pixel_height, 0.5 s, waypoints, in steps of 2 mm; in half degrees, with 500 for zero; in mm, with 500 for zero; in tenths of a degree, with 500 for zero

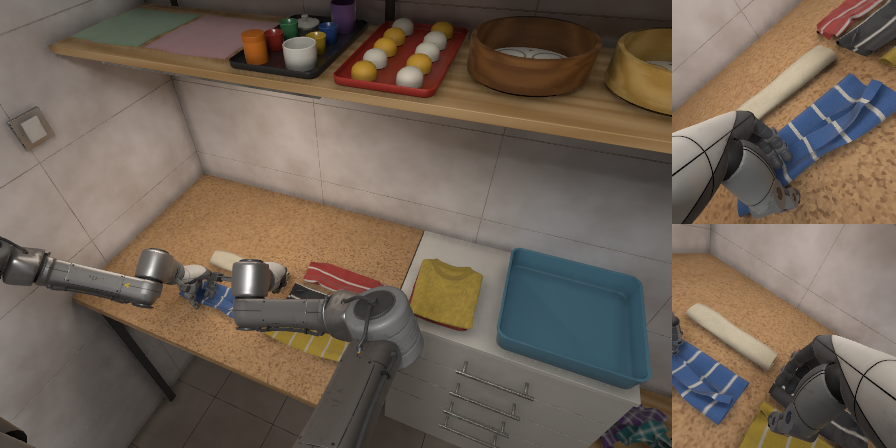R -229 874 648, -16 99 0, 32 5 95, 32, tips 15 26 134, 25 75 135, 6 74 135, -11 43 71. L -449 983 720, -8 98 -17, -45 -19 -87, 34, tips 15 -26 134, 25 -77 136, 7 -76 135, -11 -43 72. Base. Camera 1806, -4 69 72, 100 5 0

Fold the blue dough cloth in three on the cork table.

R266294466500500500501t500500500i500500500m500501500r500500499 L199302411499500500498t500500500i500503499m499501500r500500499 B500501500
